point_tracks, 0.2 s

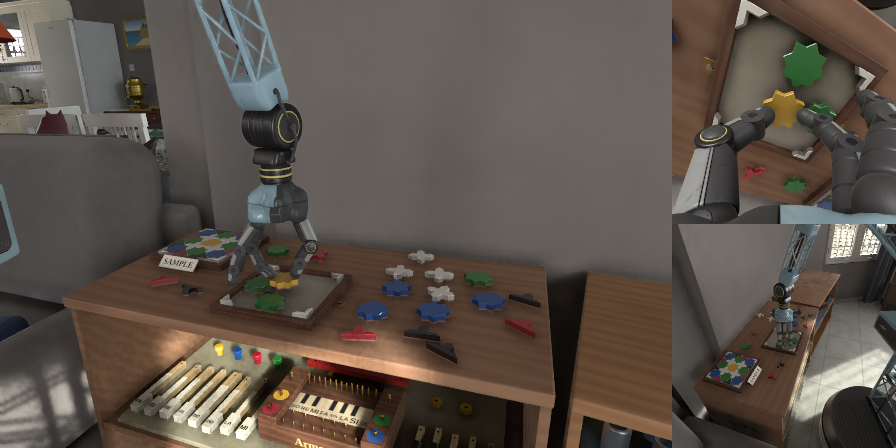R -105 87 909, 4 95 32, -100 4 0, 26, tips 0 -24 176, 30 94 176, 0 26 179, -30 94 176. Base. Camera 422, -4 -95 -31
0: (277.8, 208.7, 0.871)
1: (294.0, 266.2, 0.909)
2: (270.6, 267.1, 0.909)
3: (0.000, -0.024, 0.176)
4: (0.030, 0.094, 0.176)
5: (0.000, 0.026, 0.179)
6: (-0.030, 0.094, 0.176)
base: (0.000, 0.000, 0.000)

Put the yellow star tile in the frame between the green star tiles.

0: (278.5, 209.6, 0.873)
1: (290.4, 267.4, 0.910)
2: (274.4, 267.9, 0.910)
3: (0.000, -0.015, 0.173)
5: (0.000, 0.009, 0.174)
